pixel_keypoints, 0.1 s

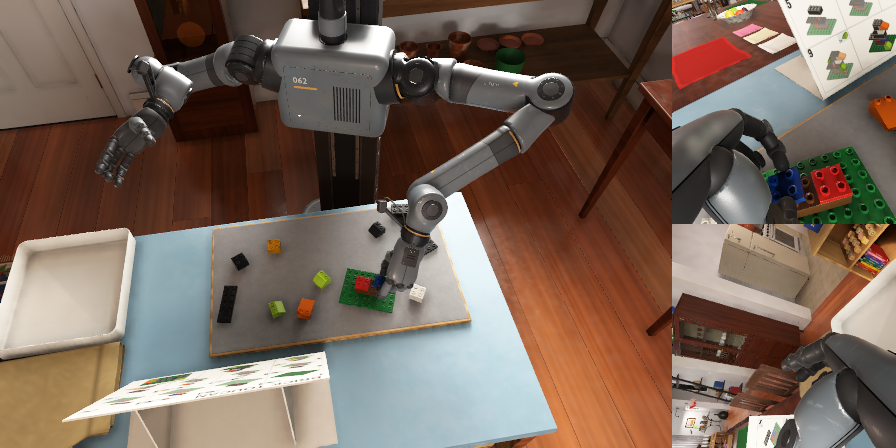R -417 -135 955, 25 67 -70, -85 50 18, 96, tips 17 -13 122, 29 106 123, 6 107 125, -18 107 121. L 105 137 1107, -33 49 81, 9 -84 54, 14, tips 17 -25 108, 26 -66 110, 6 -45 64, -14 -43 56. Base. Camera 1029, -3 -60 -80

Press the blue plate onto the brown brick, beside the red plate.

R295351500 L567554502543581498544593504t501497498i500505497m500500500r500500500 B500500500
